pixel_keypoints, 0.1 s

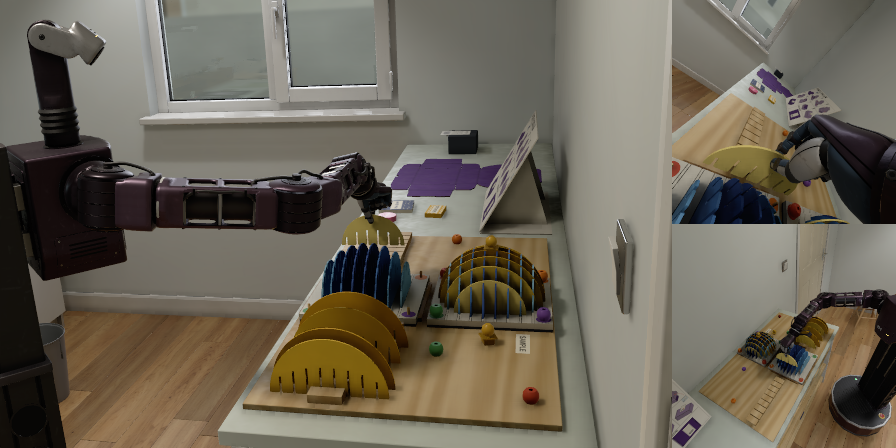R 82 -13 1728, 15 84 53, 42 -54 73, 0, tips 17 36 103, 19 47 106, 5 33 54, -8 32 49, -18 32 46. Base. Camera 683, -6 -95 -30

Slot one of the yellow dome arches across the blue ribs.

R529425502534499502537492502t500506498i499495498m500500500r500500500l500500500
